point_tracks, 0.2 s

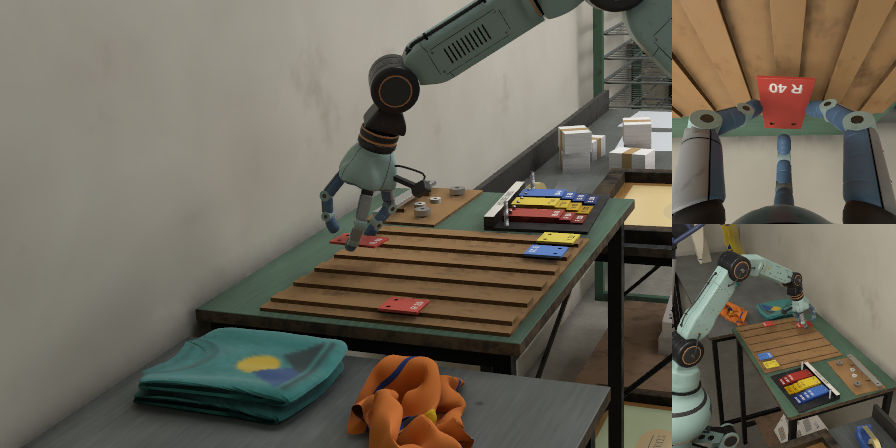R 24 14 1758, -24 88 41, -82 4 -57, 51, tips 0 -35 146, 30 19 146, -25 15 145. Base. Camera 559, -7 -96 -27
0: (370.0, 162.7, 1.709)
1: (368.5, 230.9, 1.778)
2: (331.9, 232.7, 1.737)
3: (0.000, -0.035, 0.146)
4: (0.030, 0.019, 0.146)
5: (-0.025, 0.015, 0.145)
base: (0.000, 0.000, 0.000)

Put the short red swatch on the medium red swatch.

0: (386.0, 149.8, 1.725)
1: (380.9, 218.1, 1.790)
2: (352.8, 219.7, 1.758)
3: (0.000, -0.031, 0.145)
4: (0.025, 0.014, 0.145)
